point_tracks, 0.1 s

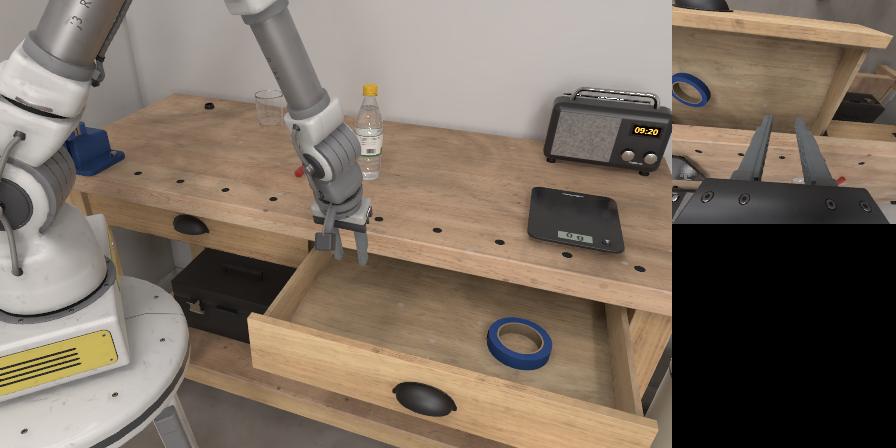R 24 50 852, 13 59 79, -94 -19 30, 32. Camera 699, 0 -85 -52
0: (340.9, 208.8, 0.757)
1: (364.6, 256.6, 0.844)
2: (335.2, 250.3, 0.860)

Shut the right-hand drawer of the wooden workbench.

0: (359.1, 230.1, 0.719)
1: (381.5, 280.1, 0.804)
2: (350.3, 273.2, 0.819)
